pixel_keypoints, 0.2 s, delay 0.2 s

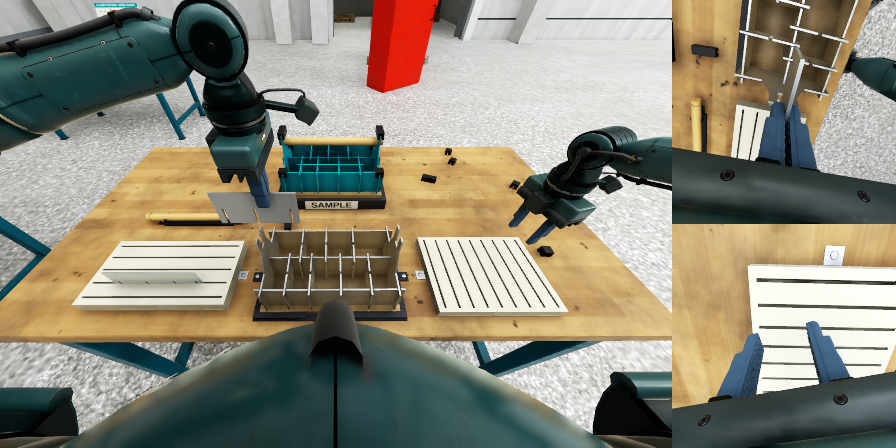R 433 15 535, 0 67 74, 25 72 -65, 42. L -120 -43 382, 0 67 74, 0 74 -67, 2. Base. Head 0 48. Camera 507, 0 -67 -74

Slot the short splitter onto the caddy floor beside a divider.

R752466563703506553719536555 L474374620480472601480463589 B500500500
